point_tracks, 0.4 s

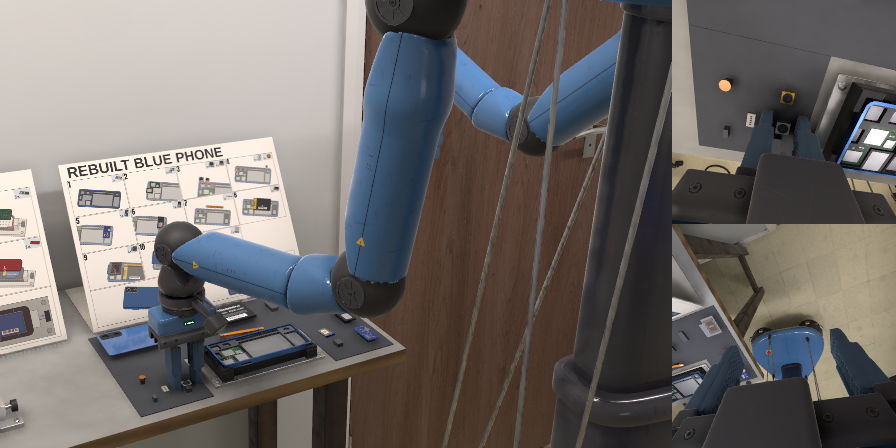R 142 -135 1703, -3 93 37, 93 -11 35, 94. L -237 240 1390, -3 93 38, 85 -18 50, 24. Base. Camera 764, 3 -93 -37
0: (412.5, 91.8, 1.659)
1: (381.7, 155.5, 1.684)
2: (435.1, 150.6, 1.723)
10: (181.5, 307.6, 1.345)
11: (197.2, 371.9, 1.402)
12: (171.0, 379.3, 1.379)
base: (0.000, 0.000, 0.000)

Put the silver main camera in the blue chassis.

0: (412.5, 91.8, 1.658)
1: (381.6, 155.5, 1.684)
2: (435.1, 150.6, 1.723)
10: (181.5, 307.5, 1.346)
11: (193.1, 372.9, 1.398)
12: (175.1, 378.0, 1.383)
